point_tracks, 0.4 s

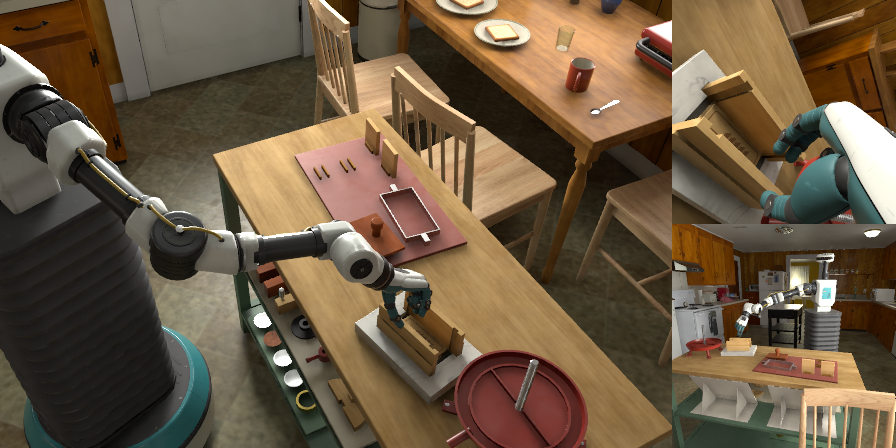R 149 187 1398, 23 88 42, 77 -42 48, 37, tips 15 21 124, 23 73 125, 6 73 126, -10 40 66, -22 39 60. Base. Camera 1244, 1 -72 -69
0: (397.1, 264.2, 1.348)
1: (398.1, 321.5, 1.385)
2: (418.2, 307.9, 1.412)
3: (0.015, 0.021, 0.124)
4: (0.023, 0.073, 0.125)
5: (0.006, 0.073, 0.126)
6: (-0.010, 0.040, 0.066)
7: (-0.022, 0.039, 0.060)
base: (0.000, 0.000, 0.000)

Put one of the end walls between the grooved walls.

0: (398.5, 254.1, 1.329)
1: (399.2, 312.4, 1.366)
2: (419.7, 298.7, 1.393)
5: (0.006, 0.073, 0.125)
7: (-0.021, 0.039, 0.060)
